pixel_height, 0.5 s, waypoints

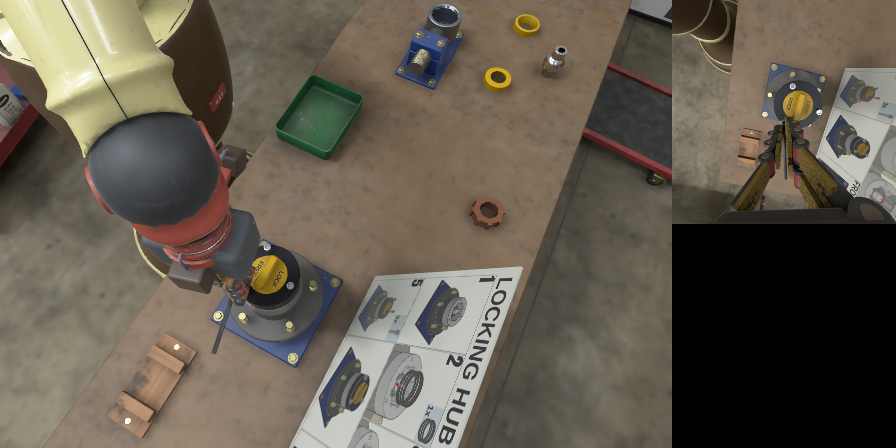R -121 542 157, 0 100 -1, 98 0 -22, 4. Camera 726, 1 91 40, 100 -1 0

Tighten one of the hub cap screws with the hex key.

R231280183499637499496
